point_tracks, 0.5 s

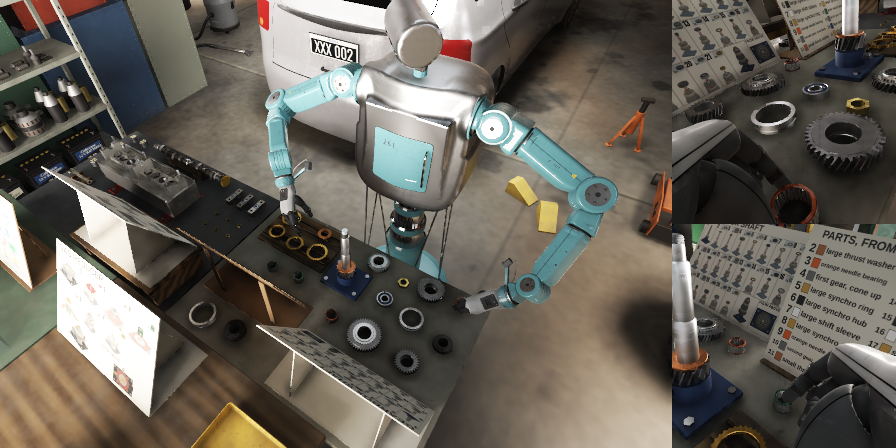R -105 -2 1327, 51 69 51, -34 70 -63, 50, tips 15 2 124, 15 91 125, 6 44 75. L 390 244 1223, -17 26 95, 90 -34 26, 19, tips 16 -23 124, 15 -72 125, 6 -44 68. Base. Camera 1105, -4 -67 -74
0: (282.7, 196.1, 1.266)
1: (307.5, 215.1, 1.349)
2: (299.4, 229.9, 1.305)
3: (0.015, 0.002, 0.124)
4: (0.015, 0.091, 0.125)
5: (0.006, 0.044, 0.075)
10: (483.1, 299.8, 1.109)
11: (467.7, 300.2, 1.228)
12: (457.2, 305.3, 1.218)
13: (0.016, -0.023, 0.124)
14: (0.015, -0.072, 0.125)
15: (0.006, -0.044, 0.068)
base: (0.000, 0.000, 0.000)

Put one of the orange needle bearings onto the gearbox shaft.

3: (0.015, 0.003, 0.124)
10: (484.2, 295.5, 1.094)
11: (466.7, 297.2, 1.211)
12: (460.0, 300.3, 1.205)
13: (0.018, -0.049, 0.116)
14: (0.019, -0.045, 0.117)
15: (0.006, -0.044, 0.064)
